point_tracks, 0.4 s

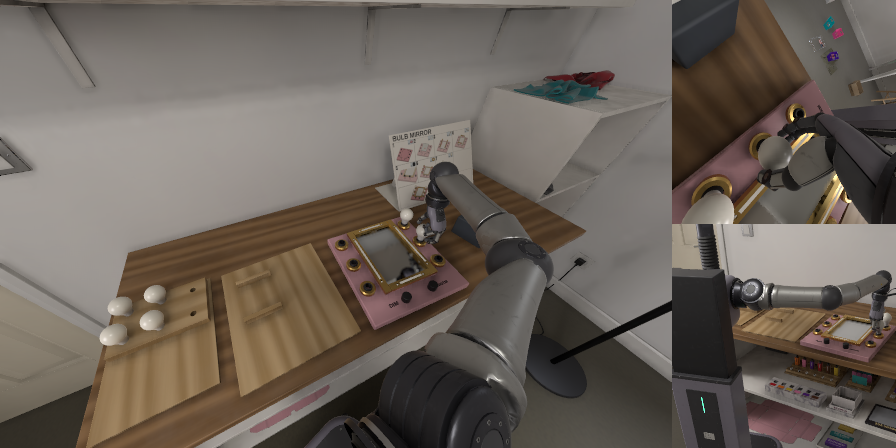R 288 20 730, -26 38 89, 37 89 -27, 49, tips 13 8 104, 20 70 106, 6 70 105, -9 34 50. Base. Head -40 43. Camera 600, 0 -73 -68
0: (449.7, 213.8, 0.624)
1: (418.3, 219.8, 0.739)
2: (428.4, 238.8, 0.721)
3: (0.013, 0.008, 0.104)
4: (0.020, 0.070, 0.106)
5: (0.006, 0.070, 0.105)
6: (-0.009, 0.034, 0.050)
base: (0.000, 0.000, 0.000)
head: (-0.700, 0.749)

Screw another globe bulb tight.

0: (453.6, 207.5, 0.645)
1: (415.2, 222.1, 0.732)
2: (431.6, 235.8, 0.732)
3: (0.013, 0.009, 0.105)
5: (0.005, 0.070, 0.105)
6: (-0.009, 0.034, 0.055)
